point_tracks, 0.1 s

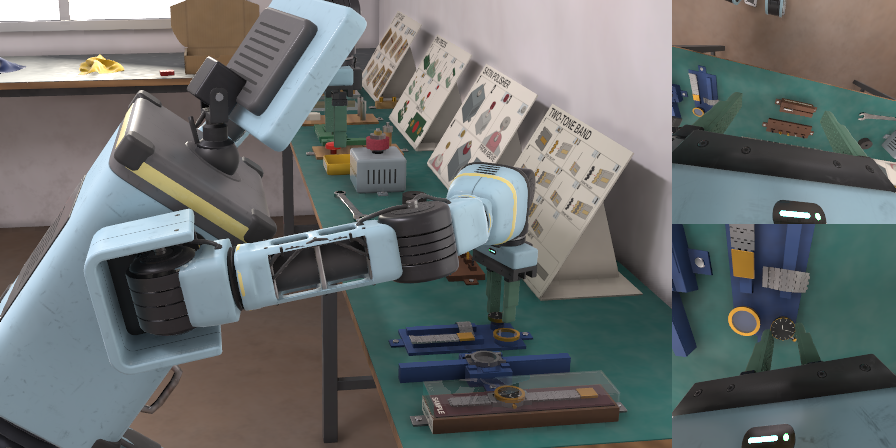R 271 141 1661, -1 95 32, -47 -29 84, 31. L -1 -161 1786, 0 95 31, -13 -31 94, 110. Base. Camera 693, 0 -95 -31
0: (504.4, 239.9, 1.622)
1: (509.6, 314.5, 1.639)
2: (490.8, 303.4, 1.682)
10: (334.2, 63.4, 1.748)
11: (329.7, 123.4, 1.847)
12: (339.4, 140.0, 1.725)
base: (0.000, 0.000, 0.000)

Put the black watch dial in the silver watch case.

0: (504.4, 227.9, 1.611)
1: (503.5, 299.8, 1.641)
2: (496.7, 295.3, 1.658)
10: (334.1, 63.4, 1.748)
11: (329.6, 123.4, 1.847)
12: (339.3, 139.9, 1.725)
